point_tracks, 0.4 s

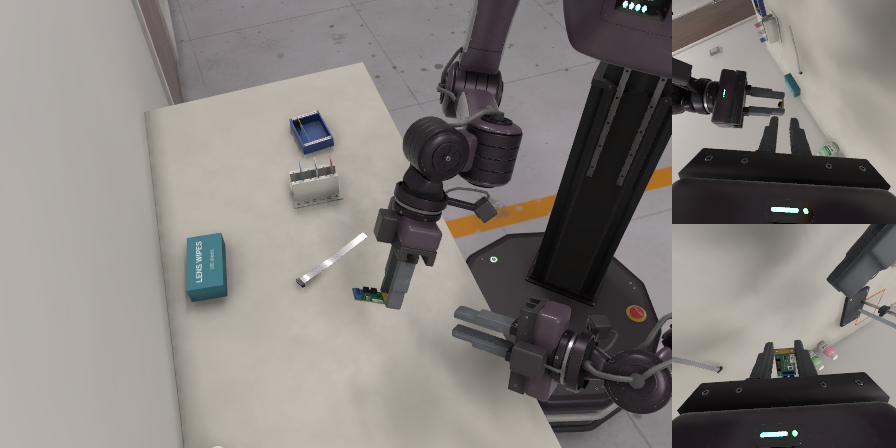R 77 94 840, -22 90 37, 10 40 -91, 29. L 165 128 788, -82 -22 53, -4 94 34, 16. Camera 850, -7 -63 -77
0: (415.0, 211.8, 0.795)
1: (387.9, 282.7, 0.862)
2: (394.4, 300.7, 0.817)
10: (557.9, 353.8, 0.725)
11: (462.0, 334.8, 0.795)
12: (465.0, 309.8, 0.782)

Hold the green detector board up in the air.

0: (419.5, 211.8, 0.794)
1: (396.5, 290.1, 0.844)
2: (391.6, 294.9, 0.826)
10: (521.7, 356.5, 0.764)
11: (430.1, 329.6, 0.819)
12: (437.3, 305.8, 0.807)
